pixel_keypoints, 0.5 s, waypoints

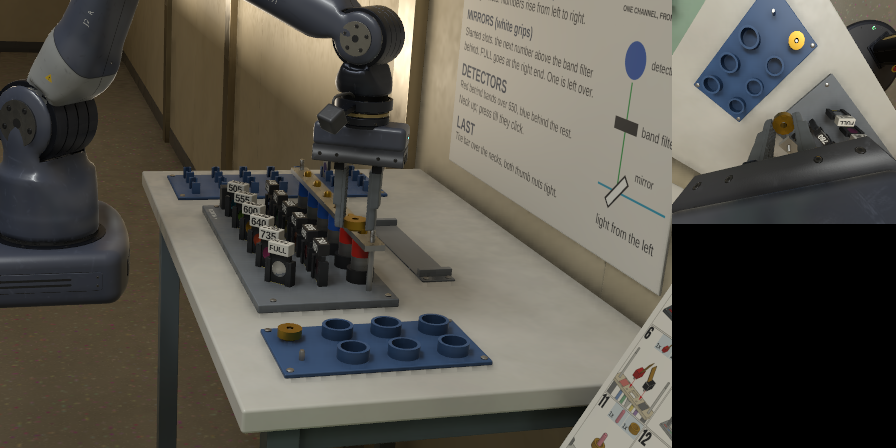R 24 -7 1299, -6 96 28, -98 -11 15, 27. Base. Camera 505, 6 -95 -29

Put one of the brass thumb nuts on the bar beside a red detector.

R543343554545478556530478550 B500500500
